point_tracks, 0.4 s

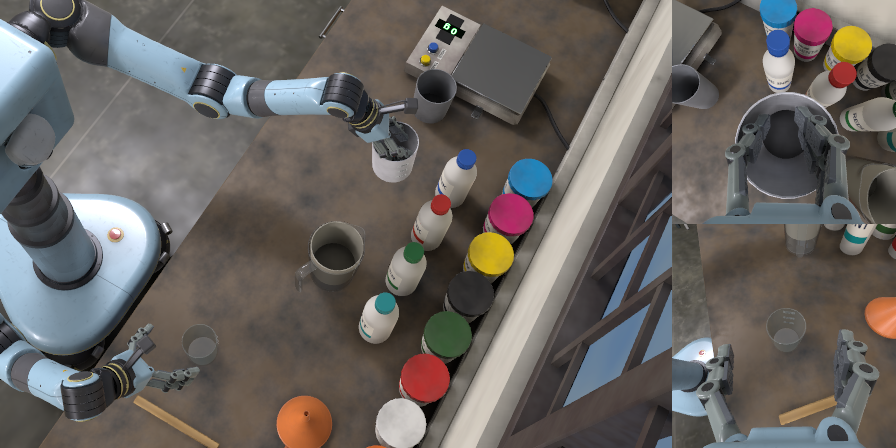R -318 247 1582, 49 -20 85, 70 67 -24, 104. L 138 -159 1689, 55 35 76, -5 92 -39, 38. Camera 1720, 7 -39 -92
0: (127.7, 372.4, 1.480)
1: (150.7, 327.8, 1.597)
2: (192.2, 373.2, 1.567)
10: (371.9, 120.5, 1.598)
11: (401.3, 158.8, 1.678)
12: (401.9, 134.0, 1.700)

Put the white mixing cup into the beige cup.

0: (127.6, 372.5, 1.480)
1: (150.7, 327.9, 1.597)
2: (192.2, 373.3, 1.567)
10: (345.8, 153.8, 1.550)
11: (375.8, 193.8, 1.628)
12: (378.8, 168.3, 1.650)
